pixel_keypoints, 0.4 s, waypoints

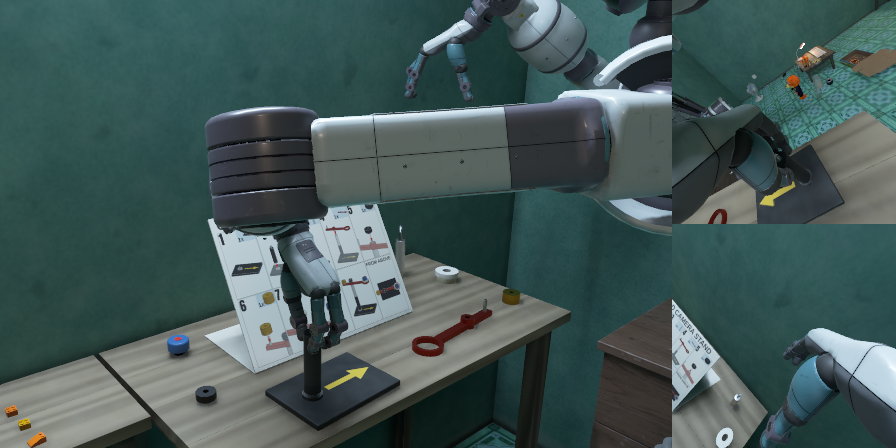R 243 -309 1489, -1 95 30, -86 -16 48, 119, tips 21 -14 152, 34 130 154, 9 130 155. L -42 186 1051, 0 95 31, -68 -23 70, 22, tips 20 -38 153, 34 -80 154, 8 -80 155. Camera 627, 1 -95 -31

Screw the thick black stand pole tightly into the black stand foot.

R604223499630306499574300499t500500500i500500500m499500500 L473565499464658499483673497t502502500i500497500m500498499
